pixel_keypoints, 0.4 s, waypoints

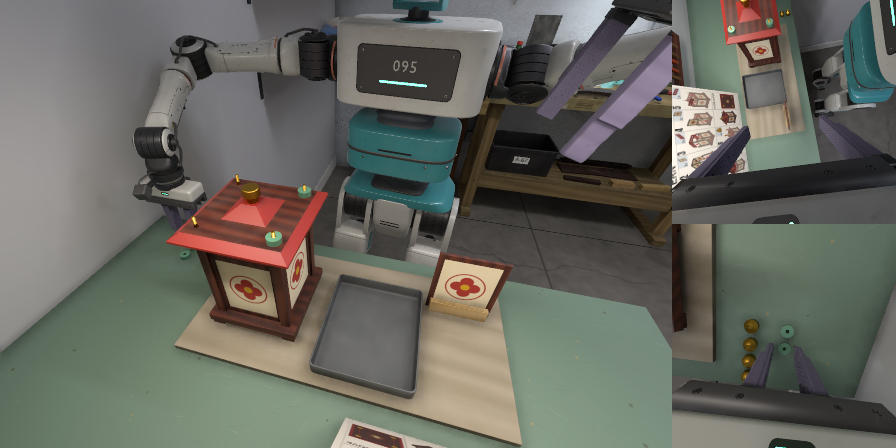R -365 39 787, -1 78 62, -96 -17 20, 38. L 280 -122 385, -30 69 66, 29 -59 75, 128. Base. Camera 552, 1 -78 -62

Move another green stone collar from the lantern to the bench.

R336402331367480346341473350 B500500500
